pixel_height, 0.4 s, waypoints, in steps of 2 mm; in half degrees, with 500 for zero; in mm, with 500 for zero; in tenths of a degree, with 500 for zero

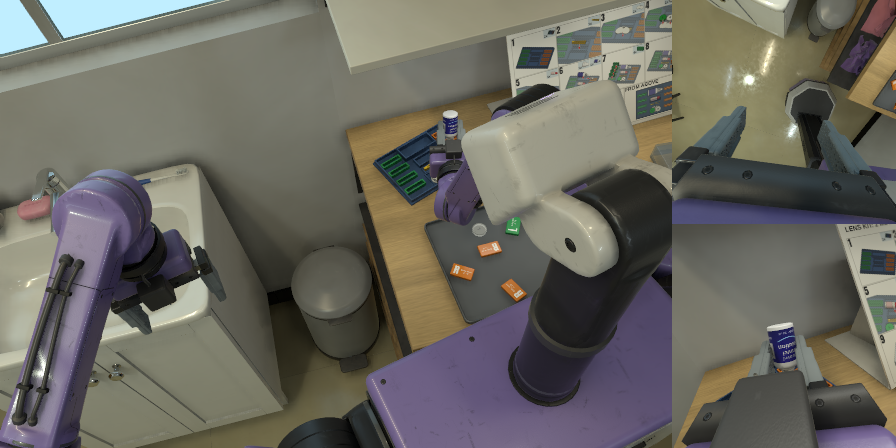R 126 899 851, 6 3 100, 100 0 -6, 31. L -295 623 321, 0 100 0, 92 0 40, 94. Base. Camera 1827, -12 82 56, 99 14 0

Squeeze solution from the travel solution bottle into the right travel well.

R449127464500500500470 L180304602 B500500500
